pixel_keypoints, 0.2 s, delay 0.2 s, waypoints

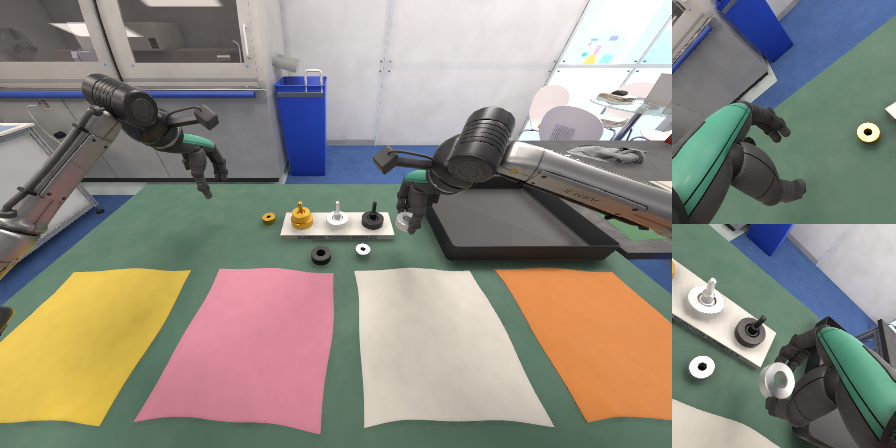R 149 -10 461, 0 76 66, 1 -66 76, 36, tips 15 20 124, 24 72 125, 6 70 126, -10 43 56, -22 42 51. L -282 -93 519, 0 75 66, -1 66 -75, 56, tips 16 -11 125, 23 -82 125, 6 -83 126, -10 -40 66, -21 -39 59. Base. Head 0 28. Camera 396, 0 -75 -66

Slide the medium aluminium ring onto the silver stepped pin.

R549390550542479555539462529t502522495i499488497m499489496r500500500l500500500 L356360501370453495385426505t500501500i500500500m500500500r500500500l500500500 B500500500 E503500
